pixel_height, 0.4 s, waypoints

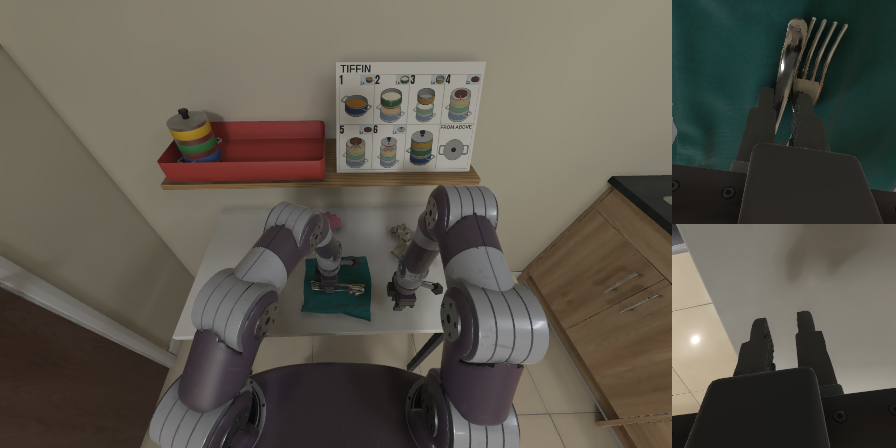R 198 775 350, 0 100 0, 0 0 100, 22. L -22 809 427, 0 100 0, 0 0 100, 17. Base. Head 0 48. Camera 833, 0 74 67, 100 0 0

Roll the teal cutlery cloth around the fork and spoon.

R395302058500500500500 L329284034500500500500 B500500500
